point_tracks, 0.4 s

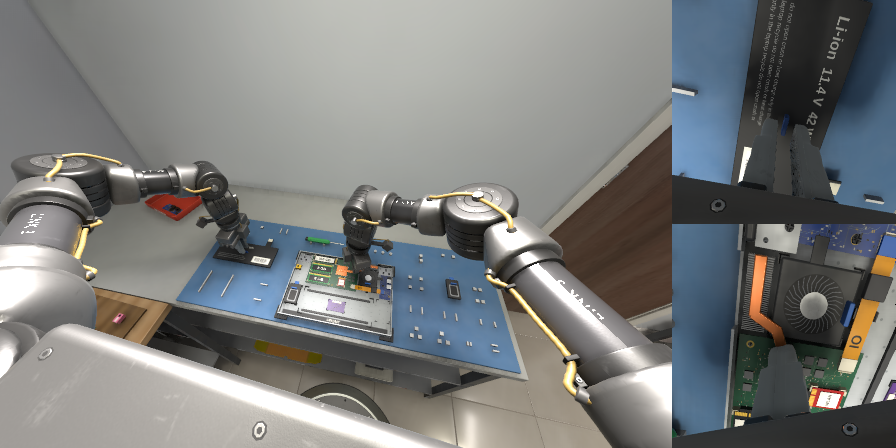R 65 149 740, 0 67 74, 21 72 -66, 0. L -324 82 780, 0 67 74, 20 -73 66, 13. Base. Head 14 48. Camera 691, 0 -67 -74
0: (357.4, 246.5, 0.651)
1: (353.9, 265.6, 0.746)
2: (355.6, 270.8, 0.733)
10: (230.0, 223.5, 0.691)
11: (244.2, 242.9, 0.791)
12: (239.7, 250.4, 0.769)
base: (0.000, 0.000, 0.000)
head: (0.243, 0.836)

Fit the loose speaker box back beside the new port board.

0: (357.4, 246.3, 0.650)
1: (353.9, 265.3, 0.745)
2: (355.5, 270.5, 0.732)
10: (230.0, 223.4, 0.691)
11: (244.2, 242.8, 0.791)
12: (239.7, 250.4, 0.769)
head: (0.241, 0.836)
